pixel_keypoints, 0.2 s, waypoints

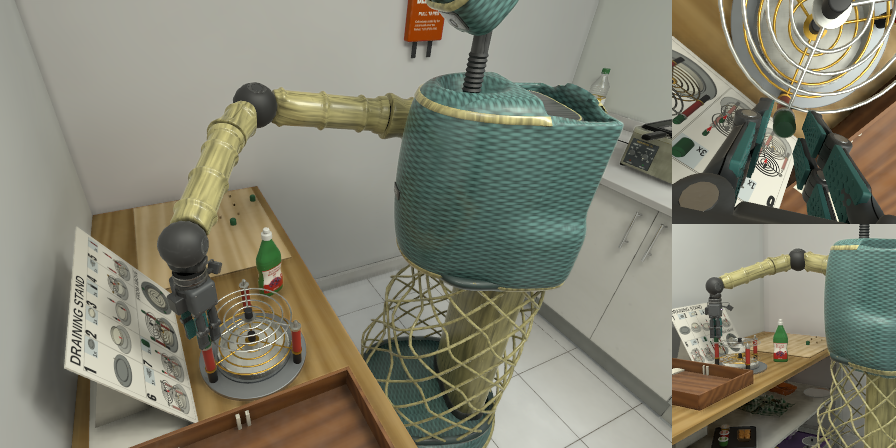R -286 231 864, -3 84 55, 78 36 -51, 32. Base. Camera 845, 2 -84 -55

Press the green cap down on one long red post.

R357589492359643493373661493 B500500500
